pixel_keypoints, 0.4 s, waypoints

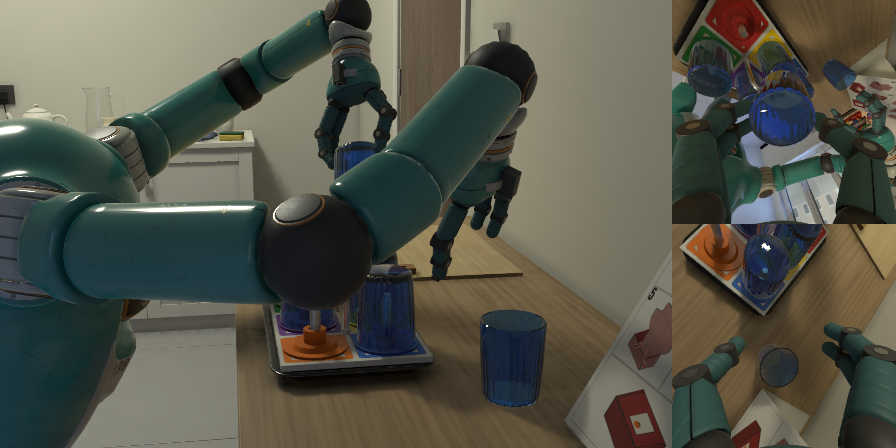R 154 25 988, -5 74 67, 62 -50 60, 87, tips 0 -53 146, 12 51 147, -12 52 147. L 33 -104 1206, 6 95 -32, 78 -24 -58, 62, tips 0 39 145, 12 -41 146, -12 -40 146. Base. Camera 436, -1 -97 -22

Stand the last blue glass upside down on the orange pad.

R670435533640602482682557501t500499500i500500500m500500500 L520280484540399524504402518t500475494i500521497m500522496 B500500500
